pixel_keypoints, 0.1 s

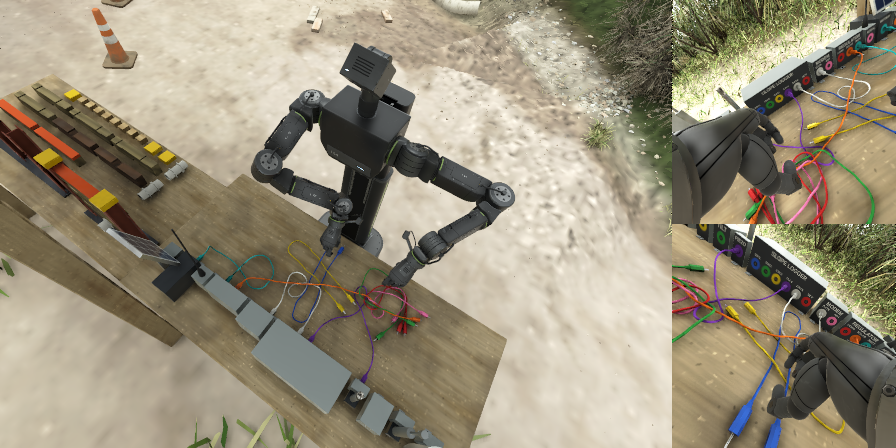R -8 104 1247, 6 59 80, -52 70 -48, 15, tips 14 20 91, 14 59 92, 5 36 62, -8 34 55, -18 33 50. L 178 181 1098, -29 36 89, 62 -63 46, 15, tips 14 -20 90, 14 -59 91, 5 -37 62, -8 -34 55, -18 -33 50. Base. Camera 1182, 9 -52 -85

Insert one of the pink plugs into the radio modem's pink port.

R495512500t500500500i500500500m500500500r500500500l501500499 L567566500553573500548584500t500500500i500500500m500500500r500500500l500500500 B500554500
